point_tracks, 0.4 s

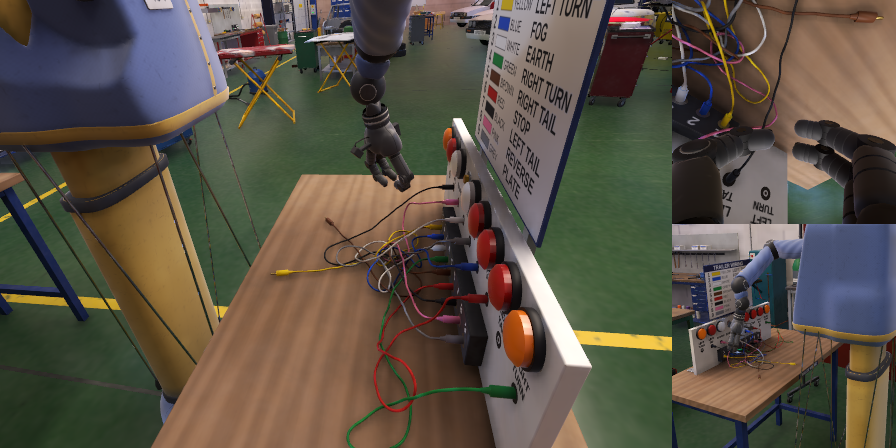R 151 -102 920, 31 73 60, -46 -44 77, 21, tips 0 -23 158, 15 21 160, -15 21 160. Base. Camera 538, -6 -85 -53
0: (382.4, 143.4, 0.848)
1: (397.8, 186.4, 0.904)
2: (388.4, 180.8, 0.936)
3: (0.000, -0.023, 0.158)
4: (0.015, 0.021, 0.160)
5: (-0.015, 0.021, 0.160)
base: (0.000, 0.000, 0.000)

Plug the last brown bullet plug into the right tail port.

0: (364.3, 151.0, 0.859)
1: (377.2, 189.8, 0.934)
2: (362.8, 187.3, 0.952)
5: (-0.015, 0.022, 0.160)
